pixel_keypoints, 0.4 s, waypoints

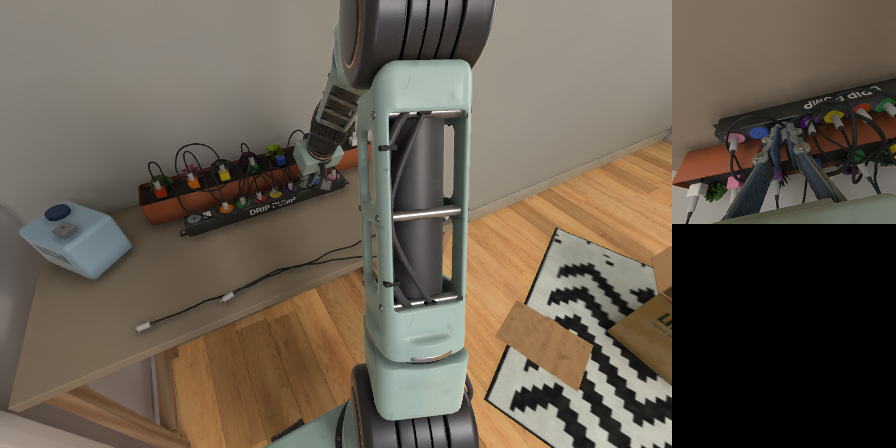R -79 -122 825, -25 25 93, -88 35 -33, 11. Base. Camera 1348, 0 -70 -71

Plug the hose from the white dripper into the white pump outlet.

R482406514474435507468439509 B500500500
